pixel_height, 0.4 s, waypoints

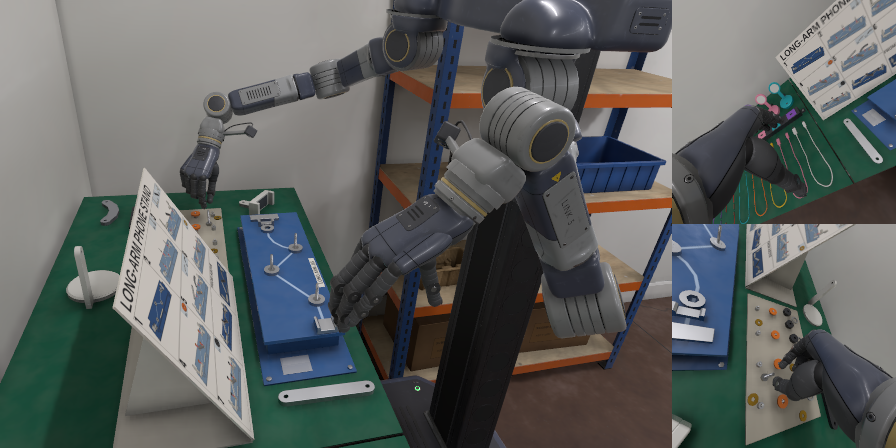R -292 539 1103, 0 100 0, -26 0 -96, 6, tips 15 32 124, 15 62 126, 7 44 74, -10 40 66, -22 39 59. L 81 334 446, 0 100 0, 97 0 26, 96, tips 15 12 123, 21 -106 124, 4 -106 125, -13 -107 122, -28 -104 102. Base. Camera 613, 3 47 88, 100 -6 0

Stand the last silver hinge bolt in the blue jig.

R207209048499500501501t500500500i500500500m499500500r500500500l500500500 L387302279 B500500500
